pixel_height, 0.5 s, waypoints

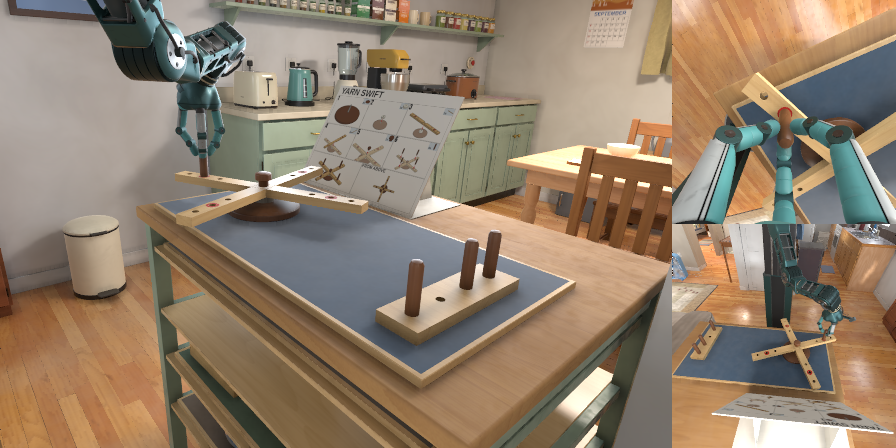R -299 203 1038, 0 100 0, 98 0 -21, 16, tips 0 -14 152, 15 9 152, -15 9 152. Base. Camera 332, 1 34 94, 100 -4 0

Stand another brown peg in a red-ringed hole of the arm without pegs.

R213129177499509500521t500488500i509505500m491505500 B500500500
